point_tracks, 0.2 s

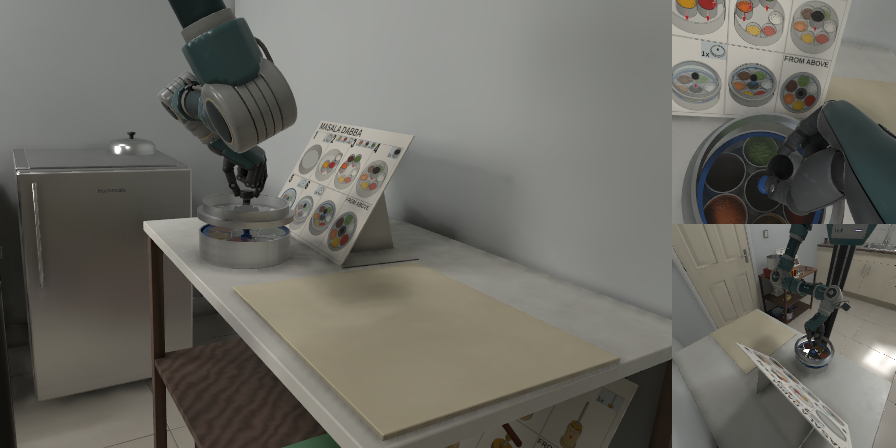R -180 -67 1083, -7 83 55, 100 4 6, 12, tips 15 28 124, 15 65 126, 7 45 63, -10 43 56, -22 42 51. Base. Camera 340, 6 -97 -24
0: (244.6, 135.1, 1.017)
1: (238.2, 189.4, 1.082)
2: (253.8, 190.1, 1.084)
3: (0.015, 0.028, 0.124)
4: (0.015, 0.065, 0.126)
5: (0.007, 0.045, 0.063)
6: (-0.010, 0.043, 0.056)
7: (-0.022, 0.042, 0.051)
base: (0.000, 0.000, 0.000)

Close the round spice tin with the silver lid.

0: (244.7, 139.4, 1.021)
1: (241.1, 193.4, 1.086)
2: (251.0, 193.9, 1.087)
3: (0.017, 0.046, 0.119)
4: (0.018, 0.047, 0.120)
6: (-0.010, 0.044, 0.055)
